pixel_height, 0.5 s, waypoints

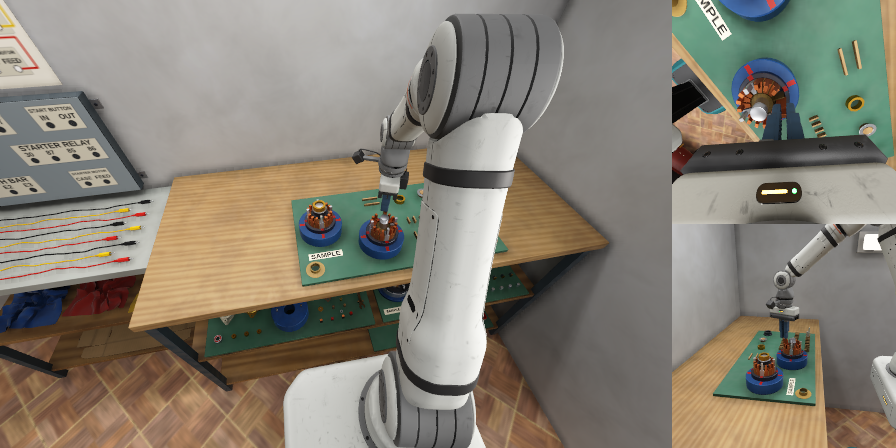R 138 547 561, 0 100 -1, 20 1 98, 6. Base. Camera 680, 0 74 67, 100 0 0

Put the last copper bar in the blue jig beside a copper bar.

R383211108501500500494 B500500500
